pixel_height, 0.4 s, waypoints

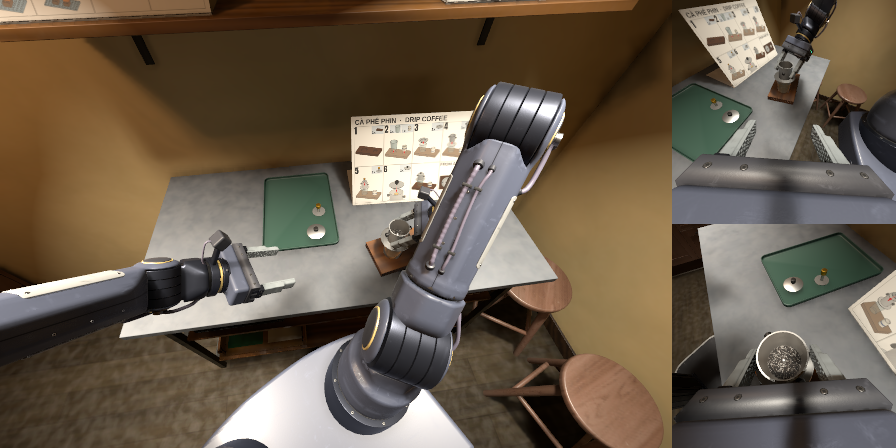R 174 645 459, -67 73 12, 18 0 98, 73. L -120 527 286, 74 53 42, 50 0 -87, 79. Base. Camera 765, 0 80 61, 100 0 0

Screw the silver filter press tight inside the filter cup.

R394222159502495497500
